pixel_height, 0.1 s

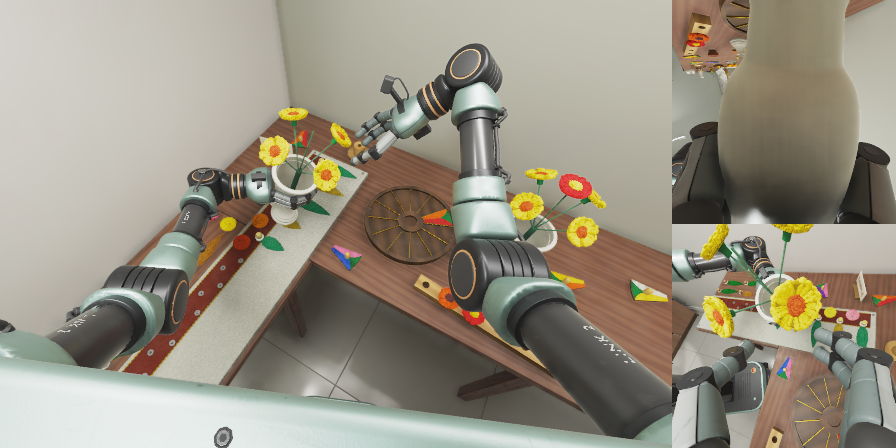R 52 462 486, -72 70 4, 22 17 96, 66, tips 0 -42 146, 12 41 146, -12 41 147. L -63 590 500, 98 12 16, -14 -17 98, 42, tips 0 34 143, 12 -22 143, -12 -28 144. Base. Camera 823, 0 84 54, 100 0 0

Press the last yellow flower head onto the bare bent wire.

R371173312506511495501t500500500m500500500 L310178226502493509485t500469491i500517496m500524494 B500500500
